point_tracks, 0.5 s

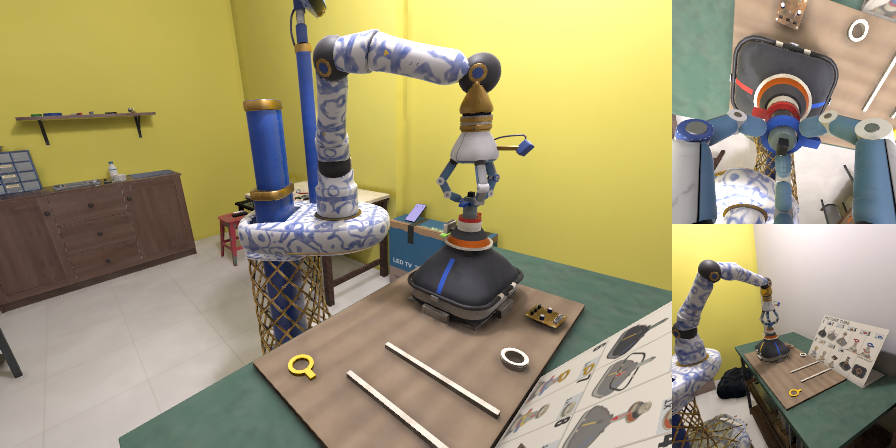R 288 -45 673, 7 95 31, -90 19 -38, 38, tips 0 -28 132, 23 13 132, -23 13 132. Base. Camera 435, -6 -94 -32
0: (473.4, 144.7, 0.636)
1: (479.4, 199.9, 0.685)
2: (459.2, 204.4, 0.662)
3: (0.000, -0.028, 0.132)
4: (0.023, 0.013, 0.132)
5: (-0.023, 0.013, 0.132)
base: (0.000, 0.000, 0.000)

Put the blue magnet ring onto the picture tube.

0: (472.3, 159.9, 0.646)
1: (475.9, 213.9, 0.692)
2: (461.0, 217.6, 0.675)
3: (0.000, -0.021, 0.129)
4: (0.013, 0.006, 0.126)
5: (-0.014, 0.007, 0.127)
